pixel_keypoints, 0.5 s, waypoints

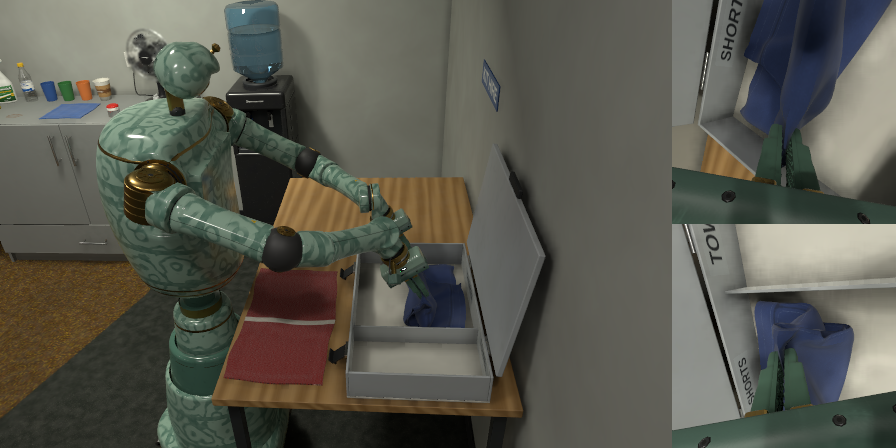R 222 176 1381, 55 72 43, -84 50 24, 4. L 206 78 1550, 56 71 42, -83 51 24, 7. Base. Camera 997, -5 -86 -52

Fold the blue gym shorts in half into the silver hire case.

R560555502589598501578607502 L548496501566543501571539502 B500500500
